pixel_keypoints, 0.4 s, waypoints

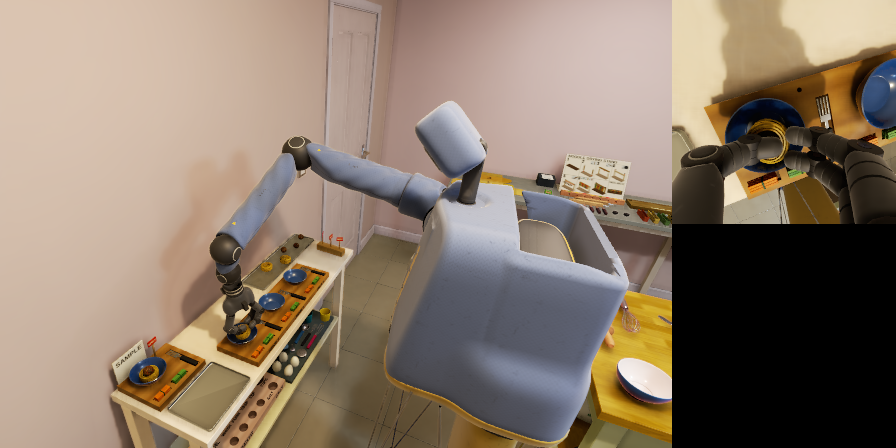R -316 365 1296, 8 82 57, 68 -46 57, 1, tips 0 -13 158, 15 11 160, -15 11 160. Base. Camera 994, 5 -89 -46

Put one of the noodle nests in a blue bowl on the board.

R403618501409654503412651499t500503498i500497498m500499499 B500500500
